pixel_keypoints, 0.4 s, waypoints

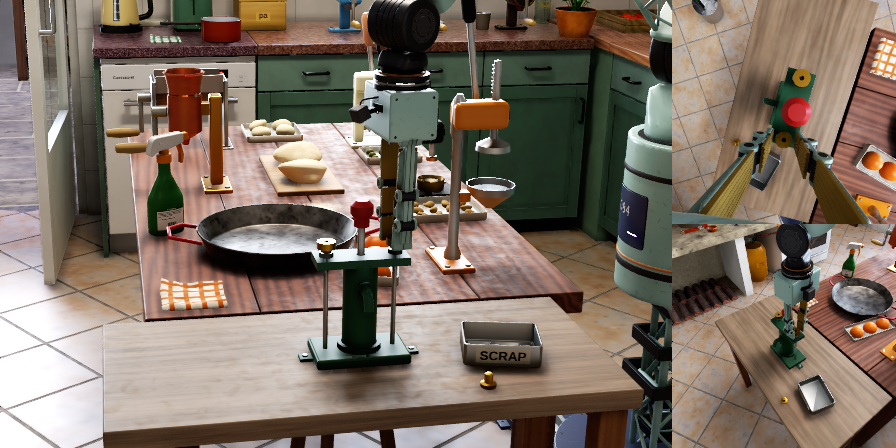R 98 10 1839, -2 95 31, -33 -30 90, 42. Camera 1562, 1 -95 -31

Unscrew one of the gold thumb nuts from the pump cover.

R561402500552516500563499500
